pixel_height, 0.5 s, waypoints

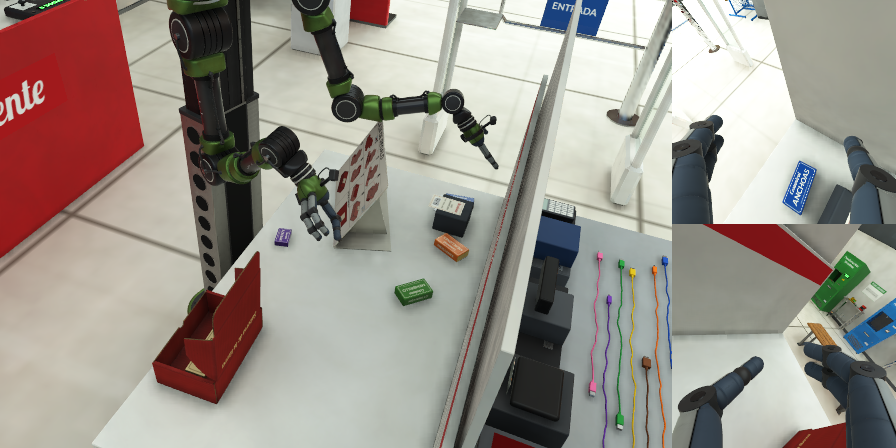R 31 849 966, 36 39 -85, -61 -59 -53, 43, tips 0 -31 145, 12 30 147, -12 29 147. L 585 1025 1642, 65 69 31, 17 26 -95, 126, tips 0 76 145, 12 -73 146, -12 -74 147. Base. Camera 1261, 4 65 76, 100 -6 0

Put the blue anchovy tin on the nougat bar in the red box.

R328232412500500500501t500500500i500500500m500500500 L472161168445429536500i500500501m500500500 B500500500
